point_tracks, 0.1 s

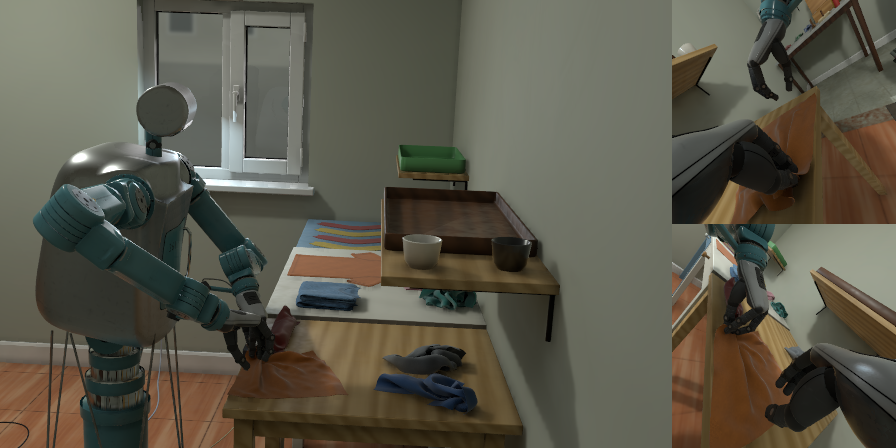R -171 281 1721, 25 92 30, 72 -39 57, 25, tips 15 27 124, 21 67 125, 4 67 125. L -189 292 1896, 4 100 9, -53 -6 85, 0, tips 14 -38 125, 21 -48 125, 5 -50 125. Base. Camera 710, 4 -98 -21
0: (236.2, 306.7, 1.684)
1: (244.2, 363.2, 1.708)
2: (261.2, 352.8, 1.734)
3: (0.015, 0.027, 0.124)
4: (0.021, 0.067, 0.125)
5: (0.004, 0.067, 0.125)
10: (250.3, 298.7, 1.885)
11: (250.9, 349.5, 1.904)
12: (254.7, 351.1, 1.888)
13: (0.014, -0.038, 0.125)
14: (0.021, -0.048, 0.125)
15: (0.005, -0.050, 0.125)
base: (0.000, 0.000, 0.000)

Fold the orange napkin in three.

0: (242.0, 305.2, 1.690)
1: (248.4, 361.5, 1.714)
2: (264.9, 351.4, 1.741)
10: (250.3, 298.7, 1.885)
11: (250.9, 349.4, 1.904)
12: (254.7, 351.1, 1.887)
13: (0.018, -0.064, 0.114)
14: (0.019, -0.034, 0.119)
15: (0.005, -0.042, 0.121)
